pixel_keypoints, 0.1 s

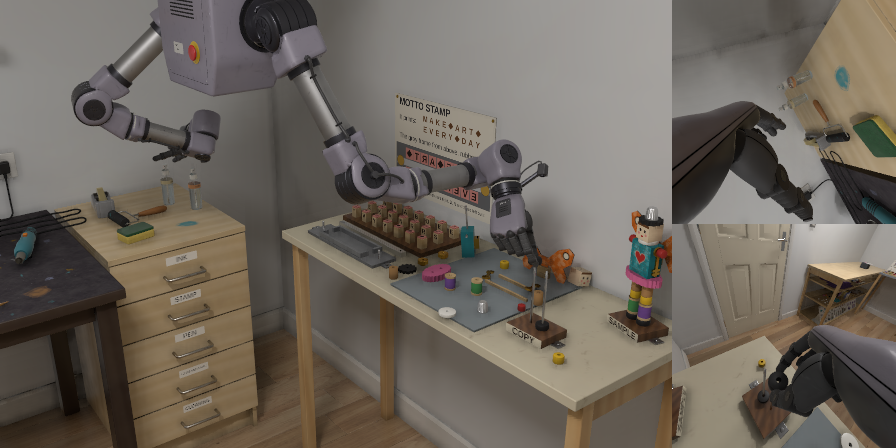R 411 71 1610, 43 87 24, -38 42 -83, 13, tips 15 28 124, 22 65 125, 5 45 63, -12 43 56, -28 40 51. L -495 -195 2242, -89 38 26, -23 13 -96, 96, tips 15 12 123, 26 -105 124, 5 -106 125, -16 -106 122, -40 -102 103. Base. Camera 1643, -3 -93 -37

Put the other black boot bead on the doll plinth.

R672475501695547498693553504t502510498i499489497m500499501r500500500l500500500 L365374500 B500500500
